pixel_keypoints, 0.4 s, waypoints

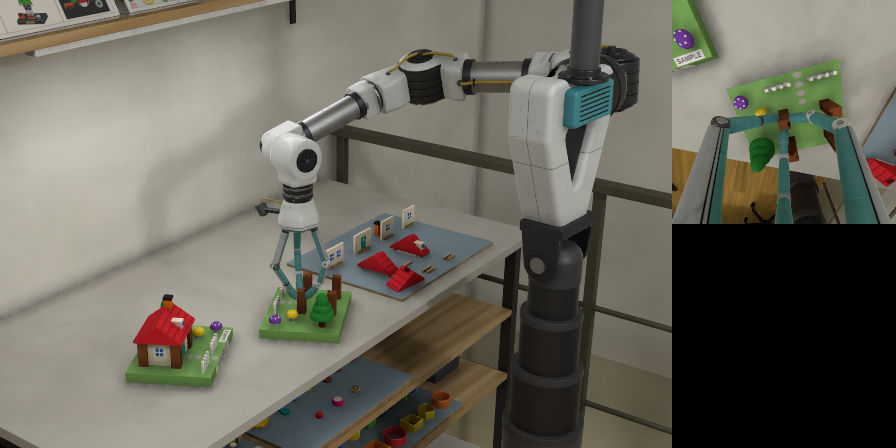R -72 138 2171, 1 93 37, 79 -24 56, 18, tips 0 -16 199, 13 7 199, -13 8 199. Base. Camera 1001, 0 -93 -37

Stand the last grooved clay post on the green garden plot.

R463518500456604500473596501t500497500i503502500m497502500 B500500500
